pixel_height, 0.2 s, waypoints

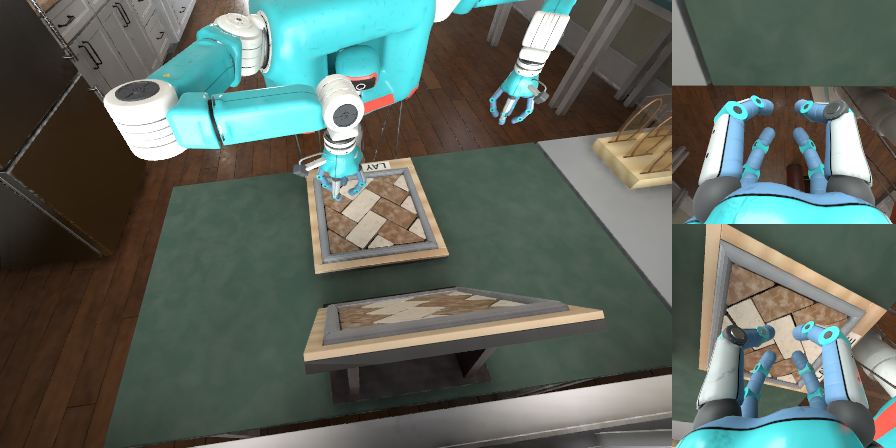R -13 496 458, -2 100 3, 25 -3 97, 31, tips 0 -22 123, 22 0 123, 0 22 123, -22 0 123. L 446 523 738, 0 100 0, -61 0 -79, 36, tips 0 25 123, 24 0 123, 0 -24 123, -24 0 123. Base. Camera 629, -4 81 59, 100 5 0

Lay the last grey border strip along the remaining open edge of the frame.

R327171154498484498501t500500500i501500500m500500500r500500500 L505115106500500500499t500499500i499500500m500500500r500500500 B500500500
